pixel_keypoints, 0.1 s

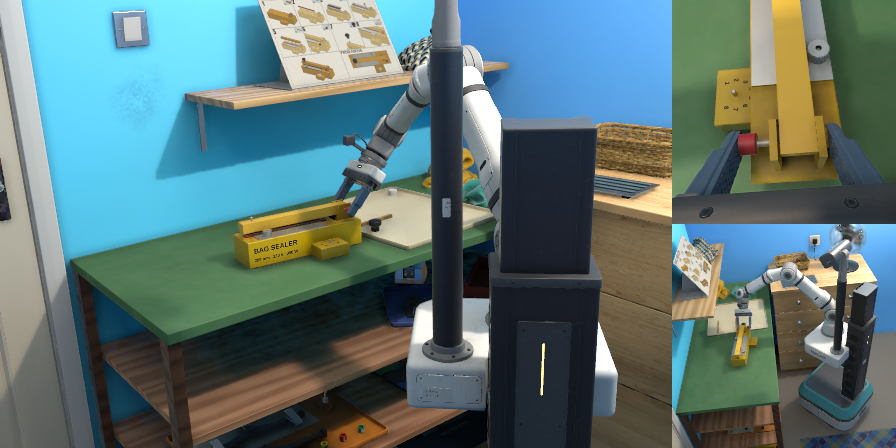R 20 -41 1898, -52 85 -8, -50 -23 83, 69. Base. Camera 624, -5 -95 -30

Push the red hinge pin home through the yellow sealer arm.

R532412501511476510502470493
